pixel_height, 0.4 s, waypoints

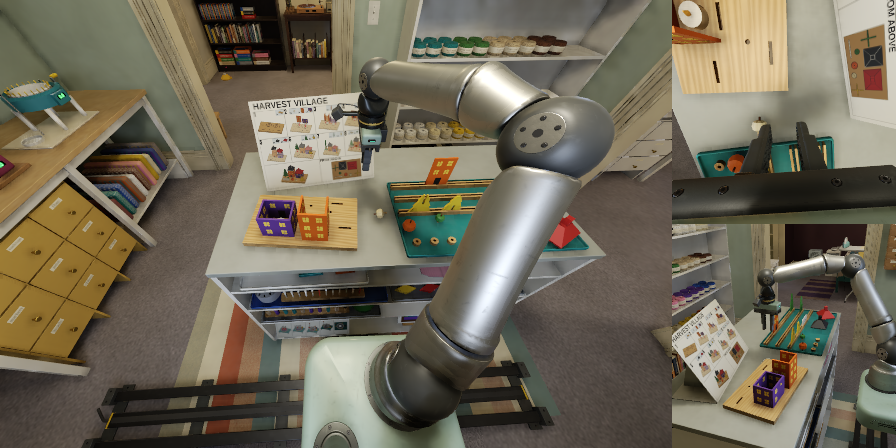R 88 411 561, -1 100 0, 0 0 100, 26. Base. Head -2 51. Camera 590, 0 78 62, 100 0 0

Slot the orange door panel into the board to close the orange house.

R409150190500497500500 B500500500
